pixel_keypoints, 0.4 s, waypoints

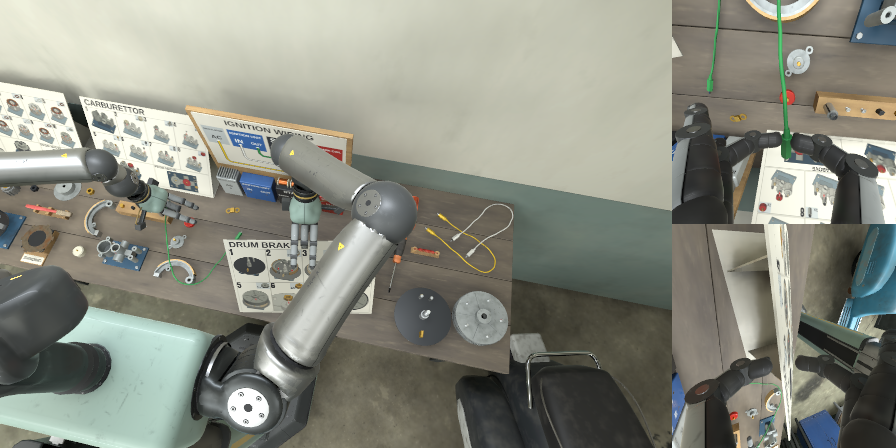R -80 38 987, -5 72 69, -1 69 -72, 23, tips 0 -21 129, 23 102 129, 0 19 131, -23 102 129. L -517 -45 1151, 8 26 96, -97 -18 13, 7, tips 0 16 128, 23 -89 140, 0 -9 131, -23 -77 145. Base. Camera 1208, 0 -38 -93

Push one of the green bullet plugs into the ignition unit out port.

R462449482460488489456502498t500501500i500500500m500500500r500499500 L312458500331476499337478500t500496498i500501500m500507496r500500500 B500500500
